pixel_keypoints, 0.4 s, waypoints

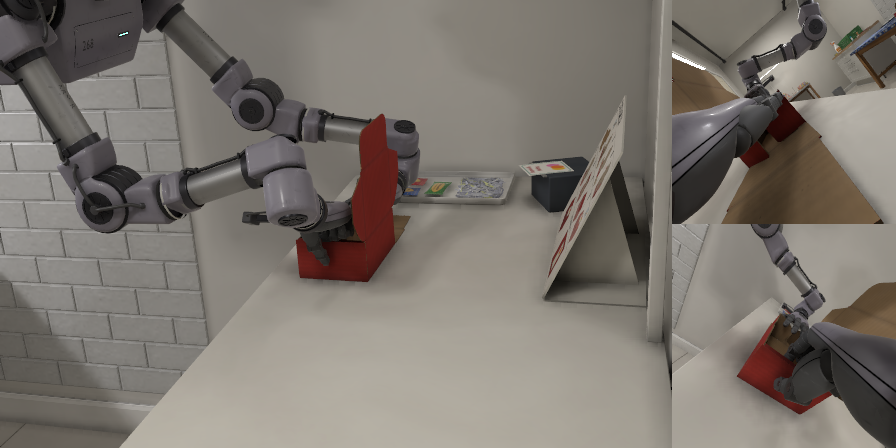R -17 52 1467, 18 79 59, 28 -61 74, 0, tips 14 38 123, 21 53 124, 5 45 62, -12 43 56, -28 40 51. L 51 33 1663, -15 96 -24, 41 28 87, 28, tips 52 -105 74, 30 -143 97, 5 -153 102, -20 -144 97, -44 -122 85. Base. Camera 588, -8 -94 -34

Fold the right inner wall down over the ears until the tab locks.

R472472506484562506487551506t504523490i498480489m500500502r500500501l500500500 L531446502525537501519531508t499500500i498507508m500499499r500500500l502505505 B500500500
